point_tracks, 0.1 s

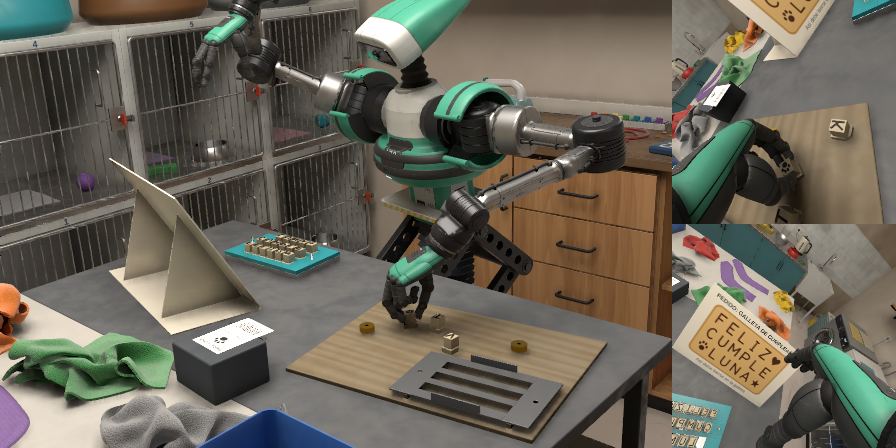R -240 -322 1783, 6 95 32, -83 23 -51, 96, tips 15 -12 123, 21 106 124, 4 106 125, -13 107 122, -28 104 102. L 136 163 1487, 6 95 31, 100 -6 -1, 15, tips 15 -33 124, 24 -63 125, 6 -62 125, -10 -40 64, -21 -39 57. Base. Camera 667, -6 -95 -32
0: (220.5, 21.0, 1.745)
1: (249.5, 73.4, 1.813)
2: (202.3, 80.5, 1.753)
3: (0.015, -0.012, 0.123)
4: (0.021, 0.106, 0.124)
5: (0.004, 0.106, 0.125)
6: (-0.013, 0.107, 0.122)
7: (-0.028, 0.104, 0.102)
10: (406.9, 250.5, 1.450)
11: (418.5, 311.1, 1.487)
12: (399.4, 312.2, 1.488)
13: (0.015, -0.033, 0.124)
14: (0.024, -0.063, 0.125)
15: (0.006, -0.062, 0.125)
16: (-0.010, -0.040, 0.064)
17: (-0.021, -0.039, 0.057)
base: (0.000, 0.000, 0.000)

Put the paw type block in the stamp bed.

0: (220.4, 21.0, 1.745)
1: (249.4, 73.4, 1.813)
2: (202.2, 80.5, 1.753)
10: (406.7, 244.9, 1.446)
11: (414.2, 306.1, 1.484)
12: (403.3, 306.7, 1.484)
13: (0.017, -0.048, 0.118)
14: (0.023, -0.054, 0.122)
15: (0.006, -0.052, 0.121)
16: (-0.010, -0.040, 0.061)
17: (-0.020, -0.039, 0.055)
